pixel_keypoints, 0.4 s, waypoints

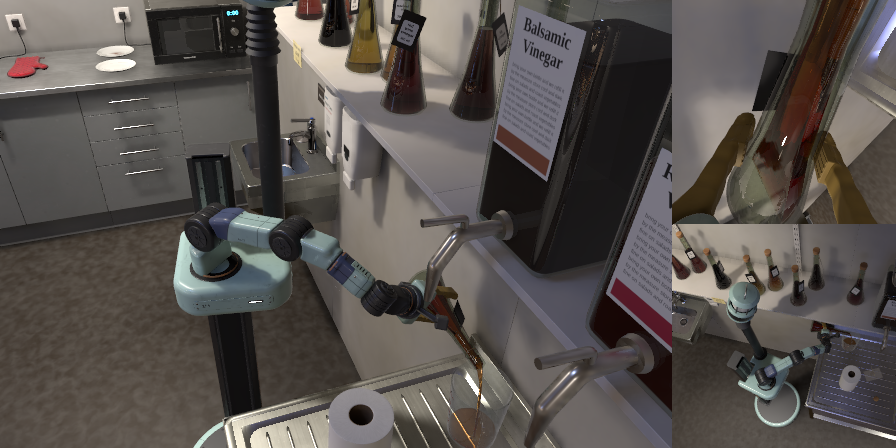R 227 177 1196, 65 17 74, -56 77 32, 56. Camera 1885, 1 -82 -57

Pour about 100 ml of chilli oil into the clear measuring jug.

R571613499611601501592635498
